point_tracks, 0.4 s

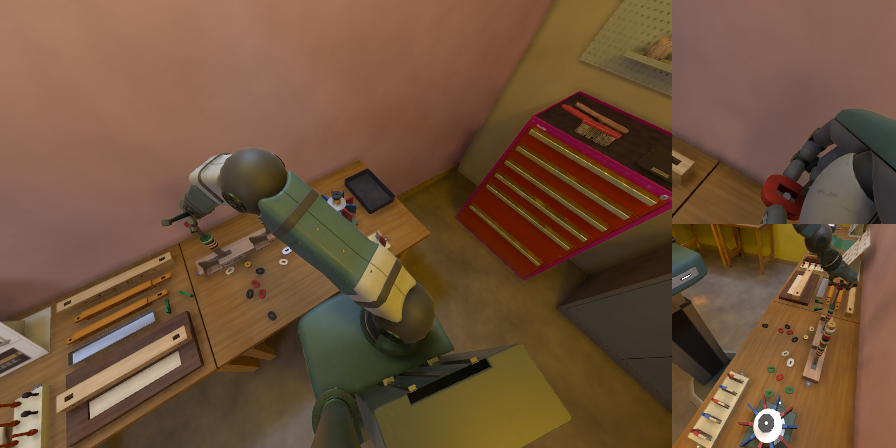R -496 3 805, -31 67 67, -55 -71 45, 13, tips 17 27 106, 17 66 107, 6 43 69. Base. Camera 978, 0 -54 -84
0: (185.8, 197.8, 0.724)
1: (191.2, 227.3, 0.797)
2: (188.6, 220.4, 0.812)
3: (0.017, 0.027, 0.106)
4: (0.017, 0.066, 0.107)
5: (0.006, 0.043, 0.069)
base: (0.000, 0.000, 0.000)

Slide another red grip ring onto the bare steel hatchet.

0: (187.3, 199.5, 0.731)
1: (192.5, 228.3, 0.805)
2: (190.1, 221.9, 0.819)
3: (0.017, 0.027, 0.105)
4: (0.018, 0.064, 0.106)
